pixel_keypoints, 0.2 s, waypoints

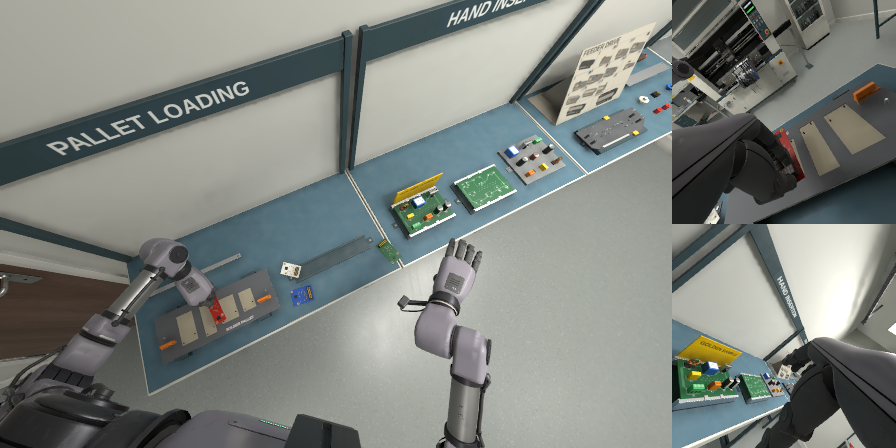R 302 104 654, 43 -10 90, 28 -93 -23, 96, tips 15 -12 123, 26 105 124, 5 106 125, -16 106 122, -40 102 103. L -421 234 793, 1 36 93, -55 -78 31, 7, tips 15 -34 124, 21 -56 126, 5 -57 125, -12 -43 56, -28 -40 51. Base. Camera 913, 0 -36 -93

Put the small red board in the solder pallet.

R610575500602584500619527500 L340616510362616507364623510t504472487i498518492m500510495r500501500l500501500 B500500500
